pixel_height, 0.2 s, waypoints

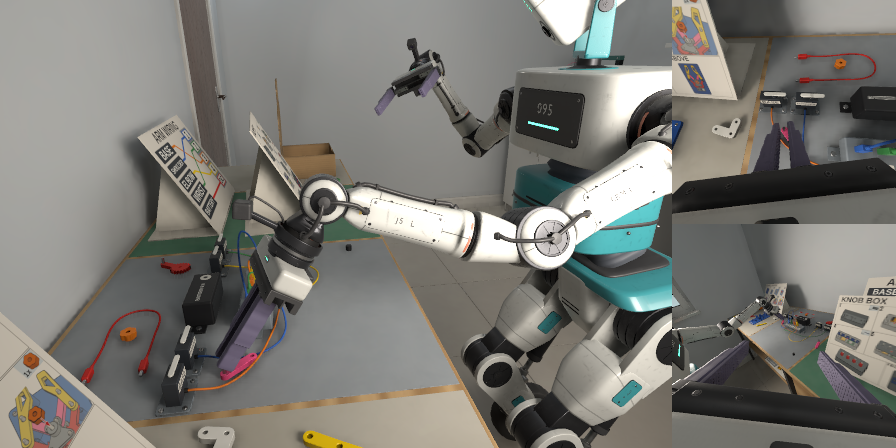R 166 117 1182, -43 33 -84, -76 37 53, 128. L -167 384 492, -55 81 -19, -32 0 95, 14. Base. Camera 419, -1 36 93, 100 4 0

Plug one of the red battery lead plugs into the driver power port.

R399100302 L224360027500500500500 B500500500
